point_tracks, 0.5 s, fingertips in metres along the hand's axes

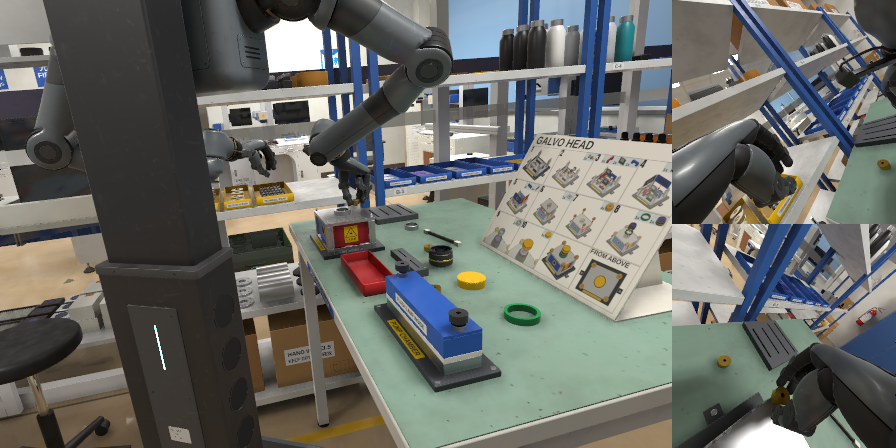R 55 -72 1217, 8 96 27, 76 -24 61, 24, tips 15 27 123, 25 68 124, 6 67 124, -14 43 57. L -202 -163 1249, 35 62 70, -32 78 -53, 12, tips 16 -32 123, 25 -61 124, 6 -61 125, -13 -40 67. Base. Camera 377, -8 -96 -28
0: (350.9, 157.0, 1.184)
1: (348.2, 199.7, 1.204)
2: (359.3, 196.6, 1.231)
3 thumb: (0.015, 0.027, 0.123)
4 index: (0.025, 0.068, 0.124)
5 middle: (0.006, 0.067, 0.124)
6 ring: (-0.014, 0.043, 0.057)
10: (247.6, 137.6, 1.165)
11: (265.2, 172.3, 1.240)
12: (269.7, 164.6, 1.257)
13 thumb: (0.016, -0.032, 0.123)
14 index: (0.025, -0.061, 0.124)
15 middle: (0.006, -0.061, 0.125)
16 ring: (-0.013, -0.040, 0.067)
base: (0.000, 0.000, 0.000)

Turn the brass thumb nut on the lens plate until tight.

0: (350.3, 157.0, 1.185)
1: (353.9, 199.9, 1.195)
2: (352.7, 196.5, 1.240)
3 thumb: (0.016, 0.025, 0.123)
4 index: (0.025, 0.068, 0.125)
5 middle: (0.006, 0.069, 0.124)
6 ring: (-0.013, 0.040, 0.065)
10: (247.7, 137.5, 1.164)
11: (265.3, 172.2, 1.240)
12: (269.7, 164.5, 1.257)
15 middle: (0.006, -0.061, 0.124)
